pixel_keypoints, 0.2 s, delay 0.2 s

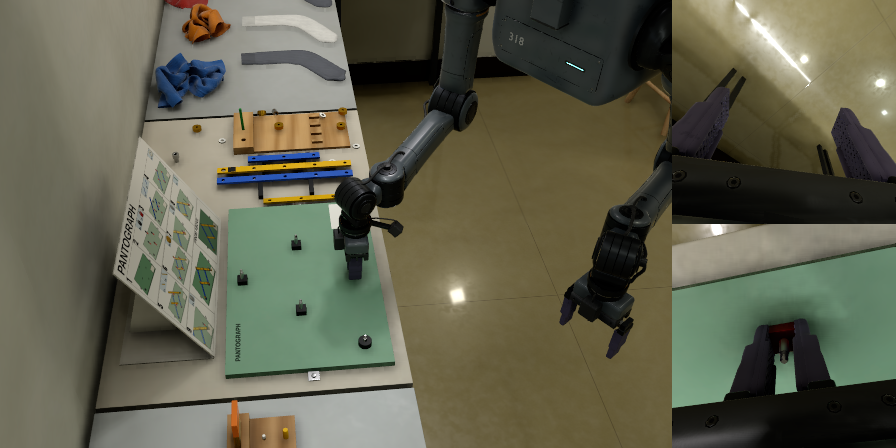R 41 102 1656, 0 74 67, 9 67 -74, 21. L 477 206 1391, 0 74 67, 65 51 -56, 94. Base. Camera 1220, 0 -74 -67

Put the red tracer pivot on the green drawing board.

R518509500516555503518579498 L766597500 B500500500
